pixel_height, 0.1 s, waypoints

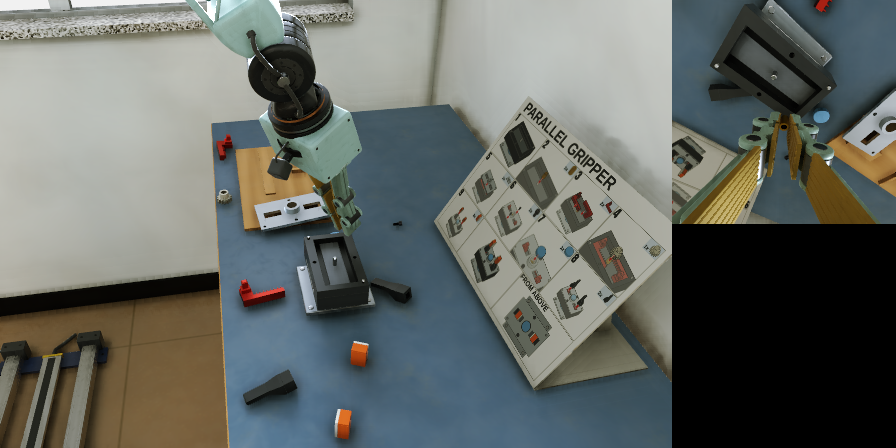R 21 591 797, 27 93 24, -68 0 73, 11. Camera 710, 1 60 80, 100 -1 0

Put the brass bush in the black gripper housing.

R335233114498497502490
